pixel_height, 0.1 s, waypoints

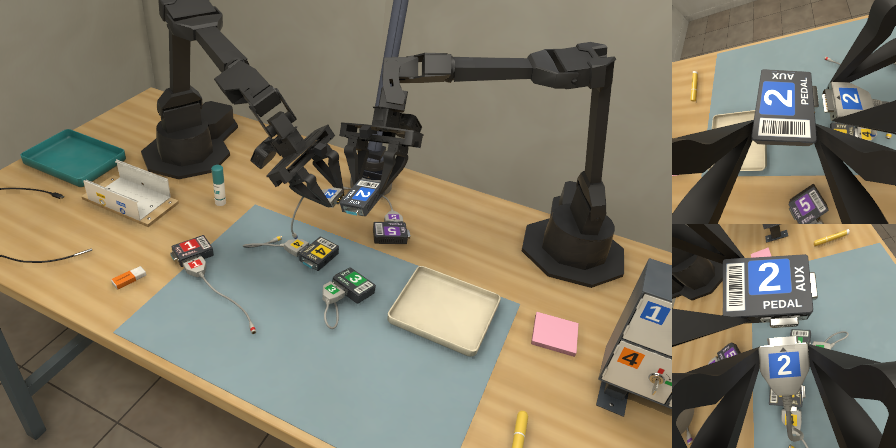R 18 635 876, 59 77 -24, -53 14 -83, 39. L 86 611 877, -14 82 -55, -80 24 55, 49. Camera 828, 3 62 78, 100 -4 0

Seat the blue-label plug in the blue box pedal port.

R331194196500500500491 L369184217499500500491
